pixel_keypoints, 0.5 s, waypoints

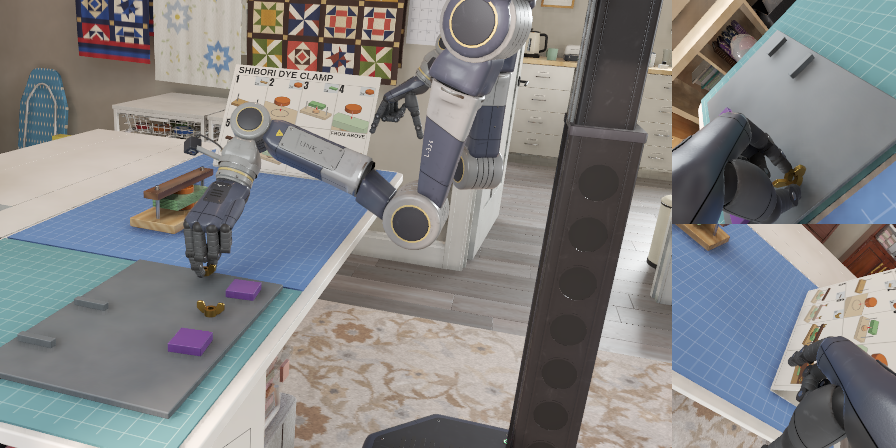R 146 -224 1514, -6 94 32, -96 -15 24, 72, tips 15 -12 123, 15 105 124, 6 43 75, -9 40 66, -21 39 60. L -207 67 997, -6 95 32, 40 -27 87, 4, tips 15 -33 124, 15 -61 125, 6 -44 70, -10 -40 61, -21 -39 55. Base. Camera 435, 6 -94 -32

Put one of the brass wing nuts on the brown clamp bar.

R563286500579364499539358500t500500500i500500501m500501500r500500500l500500500 L369384525374490521365494527t500494499i500505499m500500495r500499498l500499498 B500500500
